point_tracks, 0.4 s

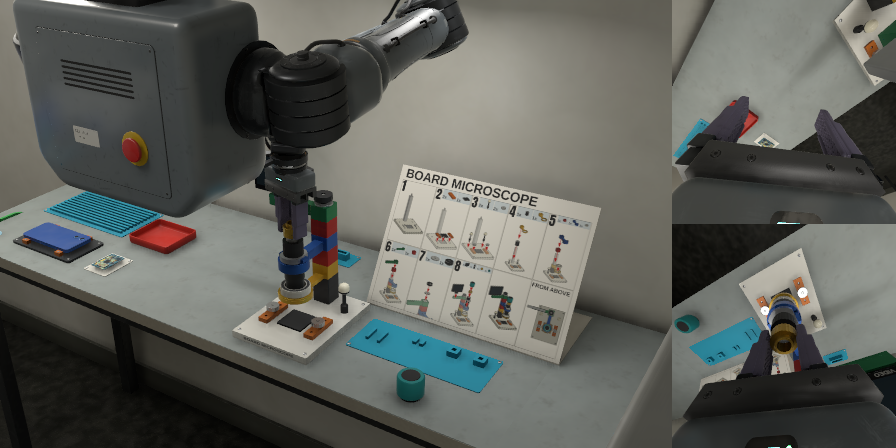R -83 7 1559, 2 90 44, -66 -32 68, 35. L -237 -117 1785, 2 90 44, 1 44 -90, 94. Base. Camera 914, -2 -90 -44
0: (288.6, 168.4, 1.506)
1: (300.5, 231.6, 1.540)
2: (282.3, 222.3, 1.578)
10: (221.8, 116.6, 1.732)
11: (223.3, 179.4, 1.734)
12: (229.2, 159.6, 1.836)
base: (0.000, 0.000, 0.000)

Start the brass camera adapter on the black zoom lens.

0: (288.7, 171.7, 1.509)
1: (298.8, 233.9, 1.547)
2: (284.1, 226.3, 1.577)
